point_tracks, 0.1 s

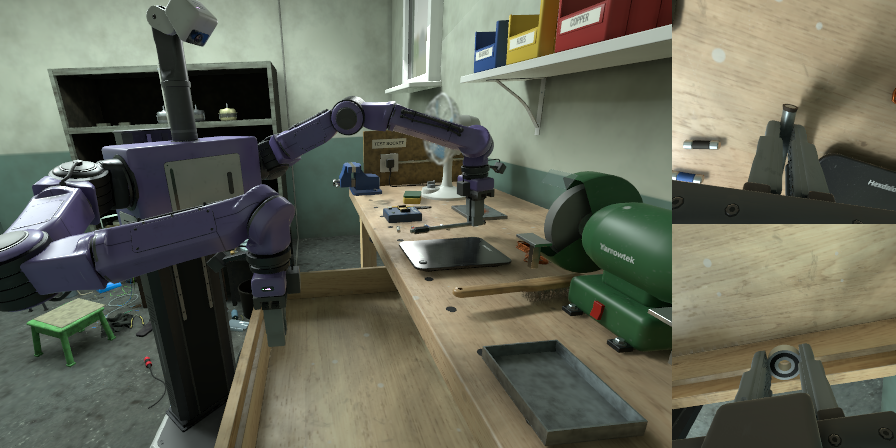R -101 185 597, 4 95 30, 7 30 -95, 29. L 382 -10 957, 12 94 31, 23 28 -93, 11. Camera 501, -4 -95 -30
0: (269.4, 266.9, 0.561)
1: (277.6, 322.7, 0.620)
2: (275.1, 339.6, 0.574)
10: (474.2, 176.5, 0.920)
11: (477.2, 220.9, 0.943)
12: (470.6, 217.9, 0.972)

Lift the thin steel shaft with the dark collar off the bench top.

0: (269.0, 266.6, 0.561)
1: (276.7, 327.1, 0.607)
2: (275.7, 334.1, 0.587)
10: (475.2, 163.2, 0.910)
11: (476.8, 208.1, 0.938)
12: (472.3, 206.3, 0.956)
